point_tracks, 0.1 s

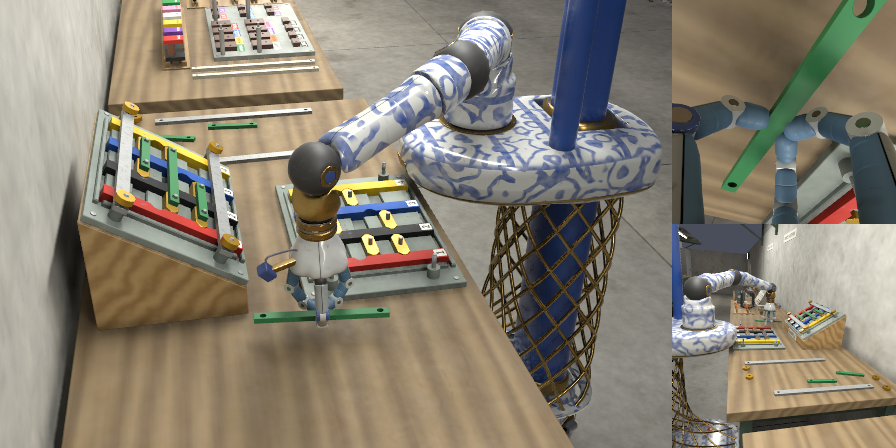R -24 141 1249, 2 87 50, -10 -49 87, 10, tips 0 -21 133, 4 6 132, -8 7 131. Base. Camera 784, 0 -86 -51
0: (316.7, 247.8, 1.190)
1: (320.2, 319.7, 1.236)
2: (318.7, 308.4, 1.262)
3: (0.000, -0.021, 0.133)
4: (0.004, 0.006, 0.132)
5: (-0.008, 0.007, 0.131)
base: (0.000, 0.000, 0.000)

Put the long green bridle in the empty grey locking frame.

0: (327.4, 215.1, 1.195)
1: (330.8, 285.9, 1.247)
2: (327.3, 279.0, 1.263)
3: (0.000, -0.008, 0.124)
4: (-0.010, -0.006, 0.118)
5: (0.005, -0.003, 0.119)
